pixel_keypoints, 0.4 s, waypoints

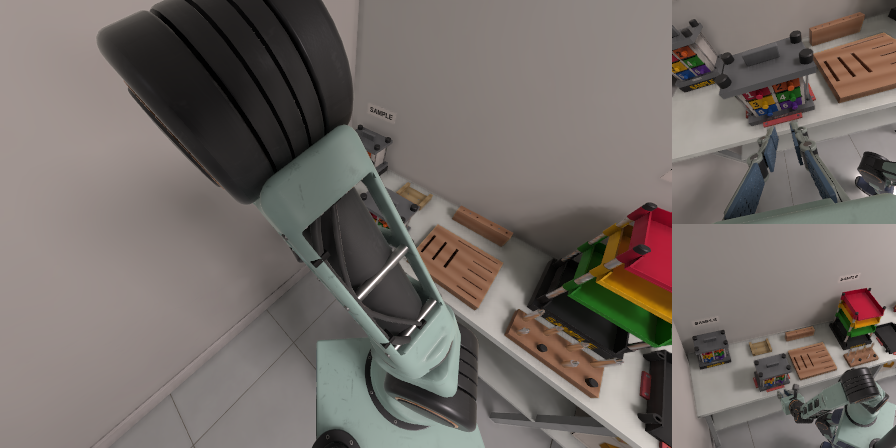R 75 41 705, 50 2 87, 72 55 -43, 24. Base. Camera 647, 0 -63 -78

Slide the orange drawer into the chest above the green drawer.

done
